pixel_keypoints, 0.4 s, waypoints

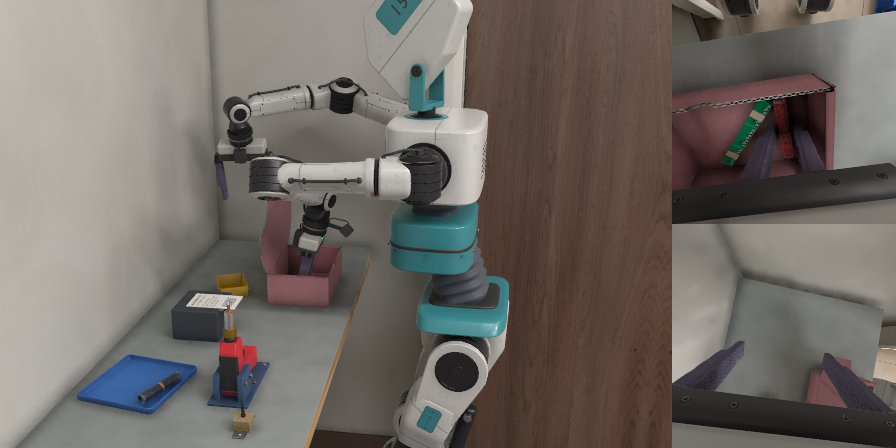R -246 -85 2108, 7 84 54, 99 -1 -12, 128. L -89 172 1920, -20 92 33, -15 30 -94, 30. Base. Camera 757, 0 -95 -30

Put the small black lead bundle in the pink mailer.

R408398500 L474503490464574487467562492 B500500500
